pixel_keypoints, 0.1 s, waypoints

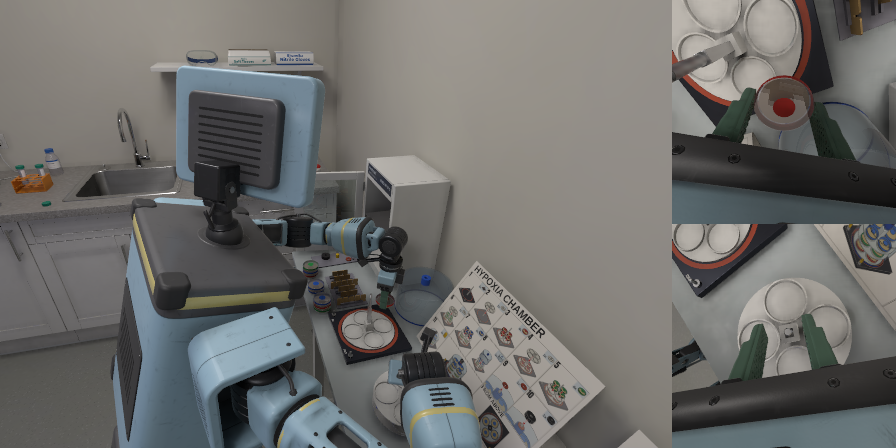R 173 366 864, 5 44 90, 99 11 -11, 37. L 155 232 1142, -4 87 48, 32 -45 83, 58. Base. Camera 850, 2 -87 -49

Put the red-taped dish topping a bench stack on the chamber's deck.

R579723500559725500584731500 L557587477556623475552644481 B500499500
